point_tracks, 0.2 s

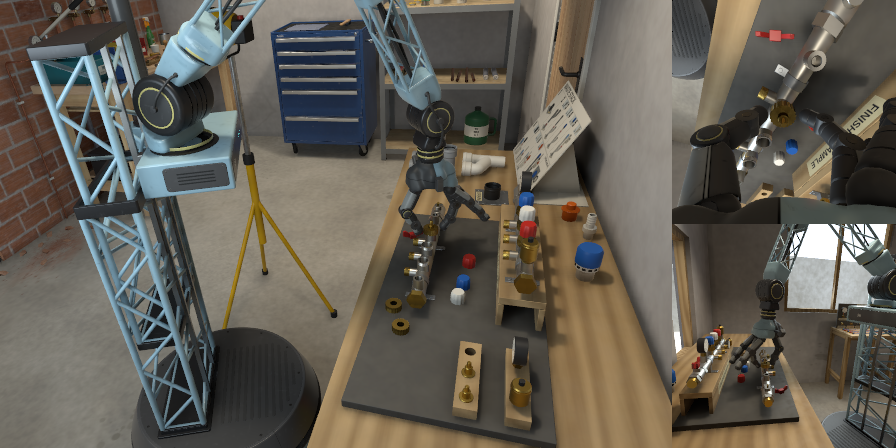R 235 0 1194, 11 86 51, 98 -18 9, 42, tips 0 -34 176, 30 124 157, 0 31 178, -30 124 157. Base. Camera 733, -7 -86 -51
0: (429.7, 179.4, 1.133)
1: (418.1, 225.5, 1.191)
2: (442.4, 220.9, 1.197)
3: (0.000, -0.034, 0.176)
4: (0.030, 0.124, 0.157)
5: (0.000, 0.031, 0.178)
6: (-0.030, 0.124, 0.157)
base: (0.000, 0.000, 0.000)

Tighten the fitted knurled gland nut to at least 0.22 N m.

0: (430.5, 179.9, 1.131)
1: (421.4, 228.1, 1.179)
2: (439.0, 218.4, 1.209)
3: (0.000, -0.035, 0.176)
4: (0.030, 0.125, 0.157)
